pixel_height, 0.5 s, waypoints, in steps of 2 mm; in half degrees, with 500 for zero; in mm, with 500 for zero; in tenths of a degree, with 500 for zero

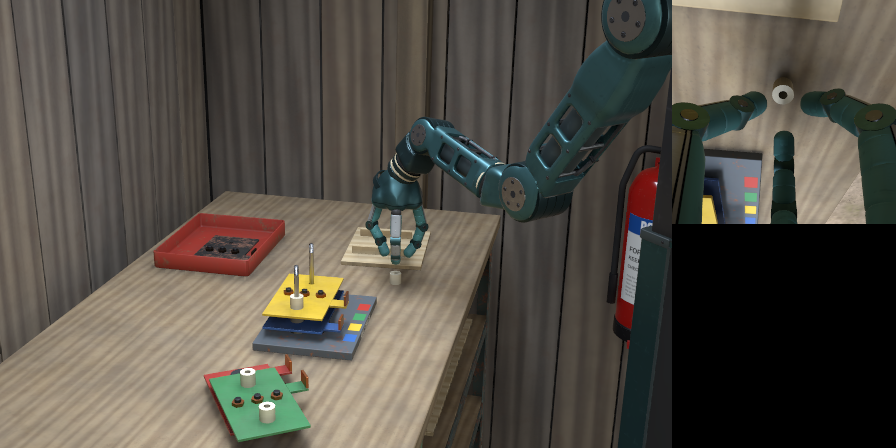R 110 641 1615, 0 100 0, 81 0 -59, 32, tips 0 -25 153, 21 12 153, -21 12 153. Base. Camera 1555, 0 34 94, 100 0 0

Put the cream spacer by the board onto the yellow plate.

R394272435500500500501t500500500i500500500m500500500 B500500500
